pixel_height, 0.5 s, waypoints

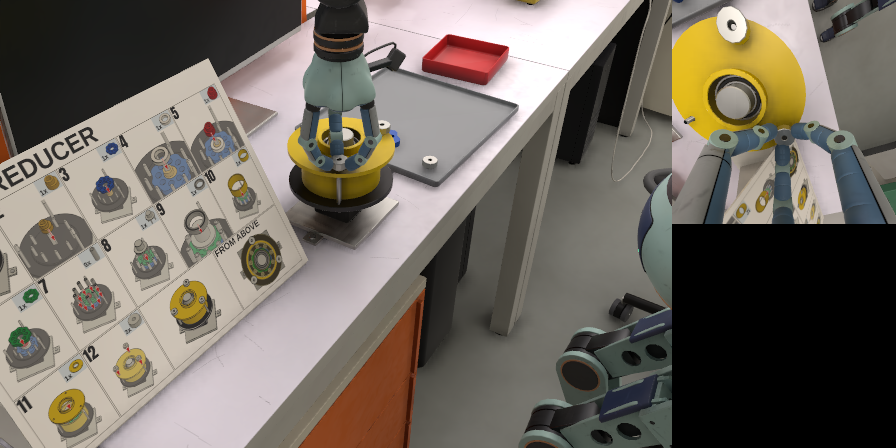R 3 515 805, 0 100 0, 10 0 -100, 18, tips 0 -17 145, 15 9 146, -15 6 146. Base. Camera 657, 0 61 79, 100 0 0

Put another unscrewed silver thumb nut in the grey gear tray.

R338154146500378500485t500510495i484489491m517494491 B500500500
